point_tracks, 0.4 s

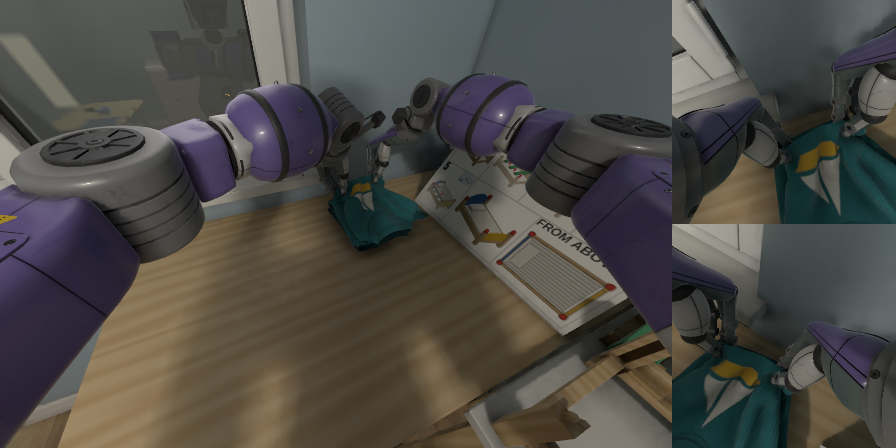R 102 -128 611, -15 87 48, -50 -48 72, 1, tips 19 34 125, 22 51 126, 6 49 125, -12 47 121. L 15 -95 574, 28 70 66, 50 48 -72, 2, tips 10 -35 125, 22 -50 126, 4 -53 127, -13 -47 122. Base. Head -12 42. Camera 1186, 0 -74 -67
0: (383.3, 129.1, 0.553)
1: (374.8, 177.3, 0.603)
2: (369.9, 174.7, 0.618)
3: (0.019, 0.034, 0.125)
4: (0.022, 0.051, 0.126)
5: (0.006, 0.049, 0.125)
6: (-0.012, 0.047, 0.121)
10: (326.9, 142.0, 0.495)
11: (343.1, 187.5, 0.566)
12: (338.8, 184.4, 0.582)
13: (0.010, -0.035, 0.125)
14: (0.022, -0.050, 0.126)
15: (0.004, -0.053, 0.127)
16: (-0.013, -0.047, 0.122)
base: (0.000, 0.000, 0.000)
head: (-0.201, 0.740)

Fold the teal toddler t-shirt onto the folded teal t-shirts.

0: (381.4, 132.3, 0.564)
1: (373.4, 179.5, 0.614)
2: (368.9, 177.1, 0.628)
3: (0.020, 0.073, 0.105)
4: (0.018, 0.027, 0.114)
5: (0.005, 0.039, 0.120)
10: (325.7, 145.5, 0.505)
11: (341.8, 189.6, 0.577)
12: (337.8, 186.8, 0.591)
13: (0.020, -0.074, 0.105)
14: (0.018, -0.027, 0.114)
15: (0.005, -0.039, 0.119)
16: (-0.013, -0.047, 0.121)
